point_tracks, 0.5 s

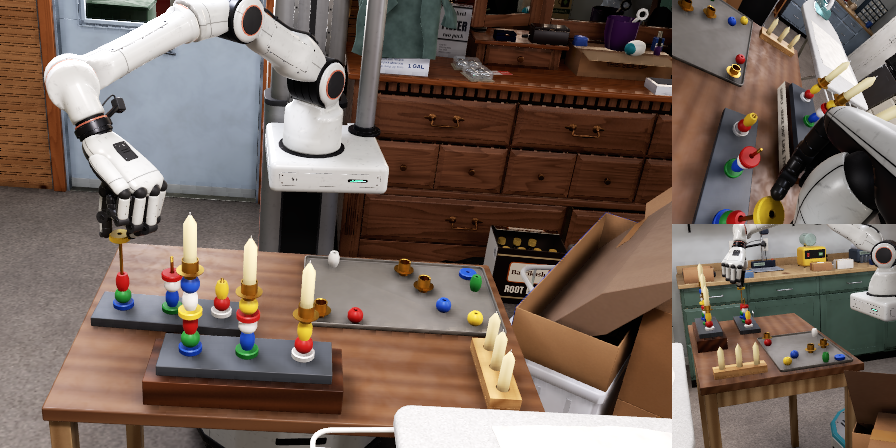R -373 23 1427, -17 91 38, 90 30 -32, 28, tips 17 13 177, 27 62 166, 9 62 105, -14 57 94, -30 55 84. Camera 874, 8 -89 -45
0: (135.9, 174.2, 1.381)
1: (120.5, 231.4, 1.434)
2: (141.8, 239.4, 1.419)
3: (0.017, 0.013, 0.177)
4: (0.027, 0.062, 0.166)
5: (0.009, 0.062, 0.105)
6: (-0.014, 0.057, 0.094)
7: (-0.030, 0.055, 0.084)

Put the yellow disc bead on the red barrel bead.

0: (136.6, 186.6, 1.392)
1: (124.4, 244.1, 1.443)
2: (139.0, 249.7, 1.432)
3: (0.019, 0.023, 0.177)
4: (0.028, 0.056, 0.163)
7: (-0.030, 0.056, 0.085)
